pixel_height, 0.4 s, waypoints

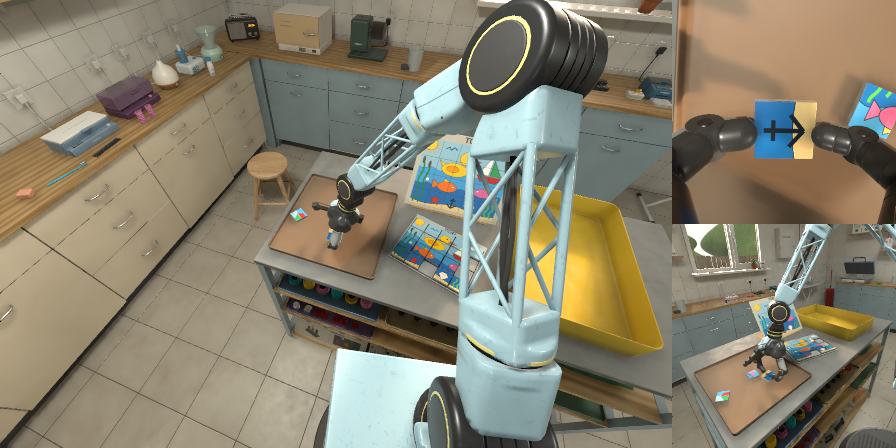R -6 787 586, -22 97 11, 21 -7 98, 41, tips 0 -33 158, 30 119 162, 0 32 160, -30 117 164. Base. Camera 844, 0 78 63, 100 0 0

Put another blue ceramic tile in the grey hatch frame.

R349238056497447500485t500501499i500502499m500498499r500500500 B500500500
